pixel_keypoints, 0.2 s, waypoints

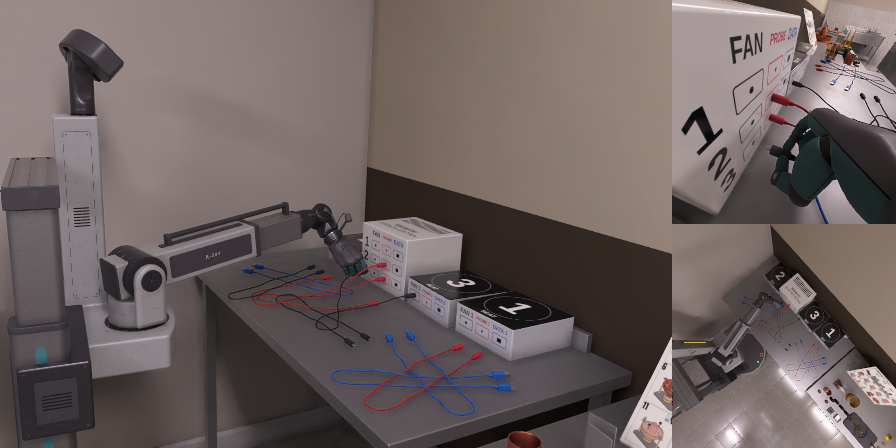R 80 163 2054, 34 82 46, 48 27 -83, 0, tips 18 36 104, 19 58 103, 7 32 70, -8 29 64, -17 31 56. Base. Camera 683, 3 -97 -24

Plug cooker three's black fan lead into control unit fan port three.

R514533502523575504528580500t501507496i502493496m500500499r500499499l500500501 B500500500
